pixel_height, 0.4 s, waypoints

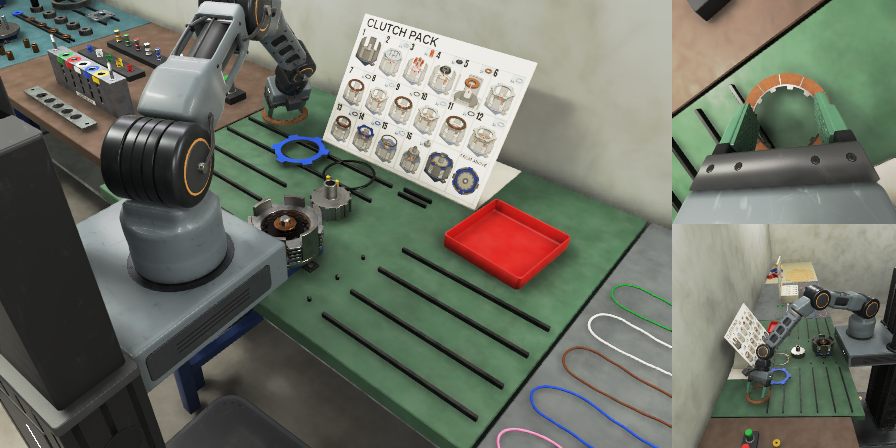R -134 656 1303, -23 82 53, 91 -1 41, 69. Base. Camera 703, 0 62 78, 100 1 0

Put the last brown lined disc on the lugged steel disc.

R264112048499465499505 B500500500
